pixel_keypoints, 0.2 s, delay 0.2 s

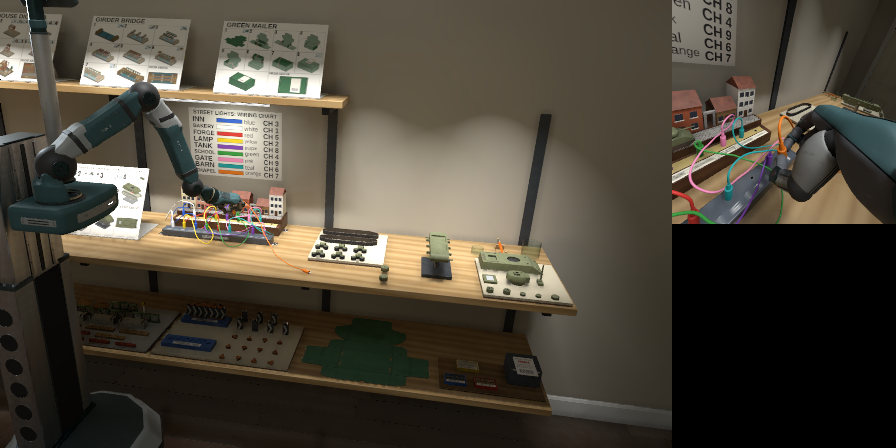R -406 -47 2049, 3 60 80, 97 -21 12, 2, tips 18 35 106, 18 58 108, 6 45 63. Base. Camera 822, 4 -94 -35

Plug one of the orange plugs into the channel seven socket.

R400469527403490532406490531t503518489i503484490m500500500 B500500500
